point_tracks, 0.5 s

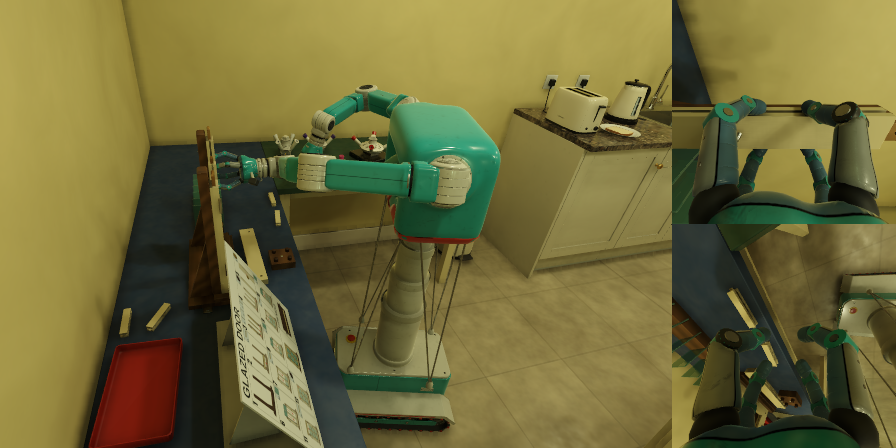R -122 -198 1560, -35 85 38, 63 52 -57, 44, tips 0 -29 123, 29 0 123, 0 28 123, -29 0 123. L -364 -157 1188, -95 11 -28, 25 -21 -94, 55, tips 0 34 122, 34 0 122, 0 -34 123, -34 0 123. Base. Camera 1585, 7 -83 -55
0: (314.1, 144.2, 1.514)
1: (299.2, 169.1, 1.578)
2: (308.7, 176.3, 1.541)
3: (0.000, -0.029, 0.123)
4: (0.029, 0.000, 0.123)
5: (0.000, 0.028, 0.123)
6: (-0.029, 0.000, 0.123)
10: (253.8, 167.6, 1.222)
11: (212.8, 166.3, 1.153)
12: (213.7, 174.6, 1.223)
13: (0.000, 0.034, 0.122)
14: (0.034, 0.000, 0.122)
15: (0.000, -0.034, 0.123)
16: (-0.034, 0.000, 0.123)
base: (0.000, 0.000, 0.000)

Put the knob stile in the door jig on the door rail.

0: (314.1, 144.2, 1.514)
1: (299.2, 169.1, 1.578)
2: (308.8, 176.3, 1.541)
10: (254.2, 173.6, 1.233)
11: (213.7, 173.5, 1.171)
12: (214.4, 179.9, 1.228)
13: (0.000, 0.007, 0.111)
14: (-0.003, 0.003, 0.102)
15: (0.001, 0.002, 0.105)
16: (0.003, 0.003, 0.105)
